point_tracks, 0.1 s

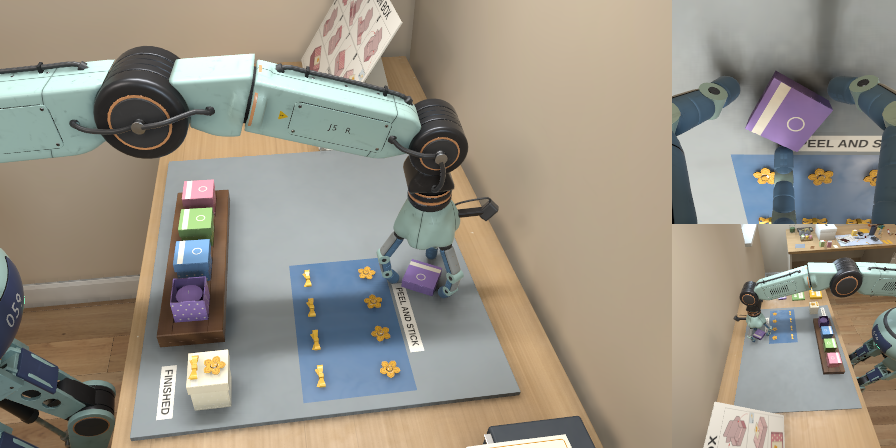R 135 74 899, 5 73 68, -40 64 -66, 74, tips 0 -45 147, 39 23 147, -39 22 147. Base. Camera 673, 1 -75 -66
0: (426.7, 213.3, 0.817)
1: (430.6, 250.5, 0.930)
2: (412.6, 292.5, 0.868)
3: (0.000, -0.045, 0.147)
4: (0.039, 0.023, 0.147)
5: (-0.039, 0.022, 0.147)
base: (0.000, 0.000, 0.000)

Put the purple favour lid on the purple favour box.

0: (426.8, 213.6, 0.817)
1: (429.9, 252.7, 0.927)
2: (413.8, 290.5, 0.871)
3: (0.000, -0.040, 0.147)
4: (0.035, 0.020, 0.147)
5: (-0.035, 0.020, 0.147)
